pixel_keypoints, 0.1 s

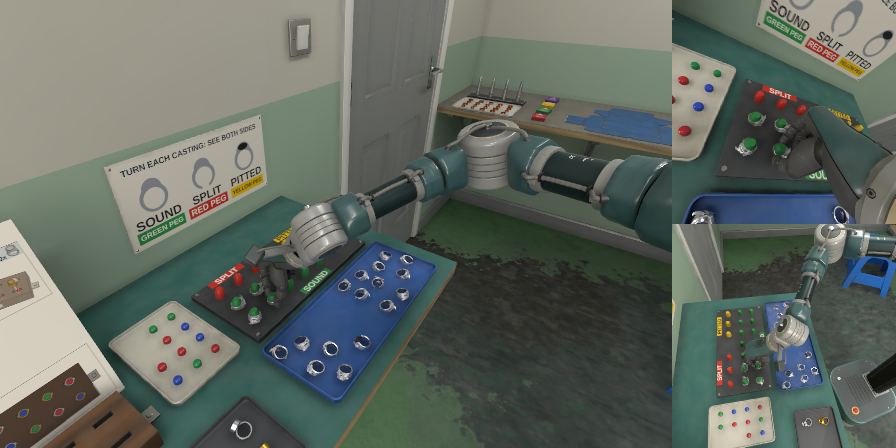R -124 140 732, -12 88 47, -60 -44 67, 11, tips 15 28 125, 15 64 126, 6 44 72, -10 41 64, -22 39 58. Base. Camera 550, 1 -84 -55

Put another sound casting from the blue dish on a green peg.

R439527500439609505434600495t500502500i500498499m500500500r500500500l500500500 B500500500
